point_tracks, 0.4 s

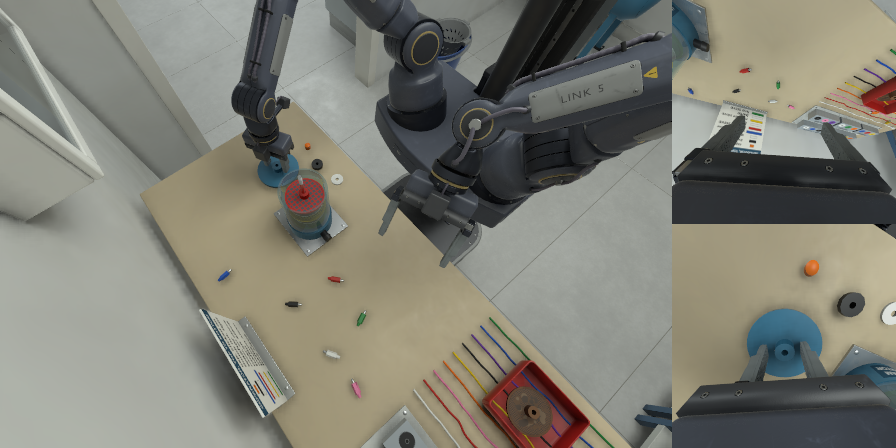R -160 -161 851, 3 39 92, 92 35 -18, 46. L 141 35 569, -31 81 50, 86 46 -22, 110. Base. Camera 746, -3 -39 -92
0: (265.0, 134.2, 0.741)
1: (264.8, 159.4, 0.857)
2: (286.4, 167.1, 0.845)
10: (445.2, 184.5, 0.509)
11: (446.8, 260.1, 0.555)
12: (381.0, 225.9, 0.583)
base: (0.000, 0.000, 0.000)

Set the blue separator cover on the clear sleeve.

0: (266.1, 135.4, 0.745)
1: (271.9, 162.7, 0.858)
2: (280.3, 165.7, 0.853)
10: (445.2, 184.4, 0.509)
11: (446.9, 260.0, 0.555)
12: (381.0, 225.9, 0.583)
